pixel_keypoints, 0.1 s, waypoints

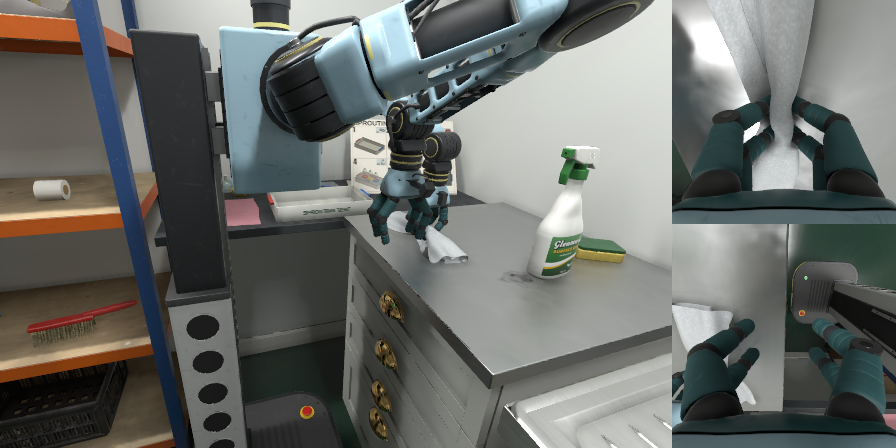R 128 16 678, -3 92 38, -94 10 -32, 59, tips 19 -38 131, 19 37 131, -19 37 131, -19 -37 131. L 231 20 856, -5 90 43, 93 -11 34, 4, tips 18 8 131, 19 -12 131, -19 -11 131, -19 7 132. Base. Camera 1254, 3 -92 -38

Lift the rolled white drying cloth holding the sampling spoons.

R567425500578507501542514498t500500500i500500500m500500500r500500500 L597425485592492485586493488t500495498i500509497m500508497r500491496 B500500500
